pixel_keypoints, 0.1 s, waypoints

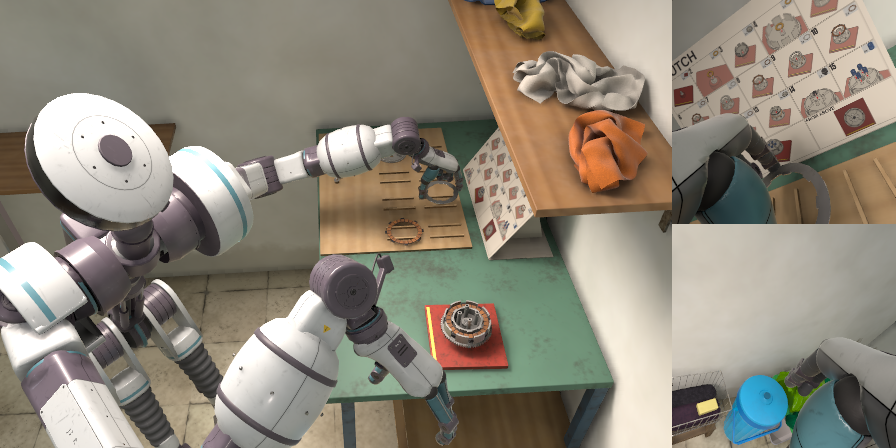R 120 286 982, 4 72 70, 75 44 -50, 119, tips 21 -14 152, 30 130 154, 6 130 155. L 325 -104 1888, 5 70 71, -97 21 -13, 69, tips 22 2 153, 21 -119 155, 8 -56 78. Base. Camera 1351, -4 -72 -69

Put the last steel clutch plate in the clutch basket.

R576699500539726500609801500t500500500 L609419475595466478617462473t500492501i501505501m500500500 B500500500
